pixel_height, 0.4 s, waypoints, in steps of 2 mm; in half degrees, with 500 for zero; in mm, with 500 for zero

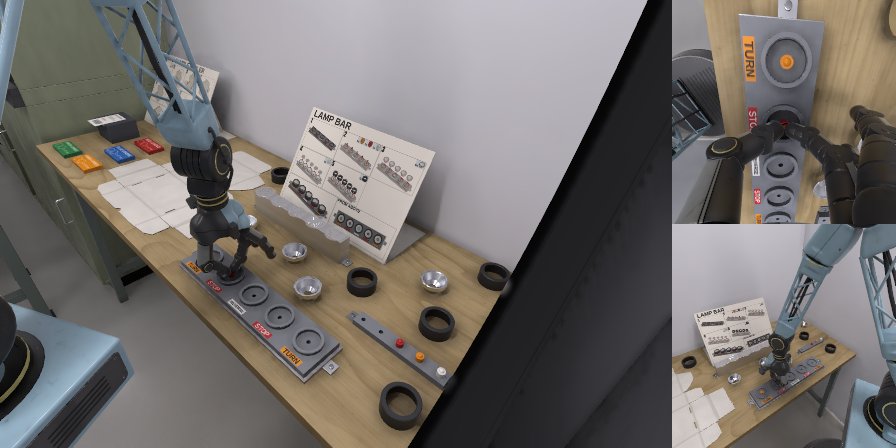R -217 585 645, 4 100 5, 68 -6 73, 1, tips 0 -13 174, 30 94 176, 0 11 177, -30 95 177. Camera 1487, 2 58 82, 100 -4 0

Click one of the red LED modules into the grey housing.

R228265452498500502499t500501499i500509496m500493498r500509495
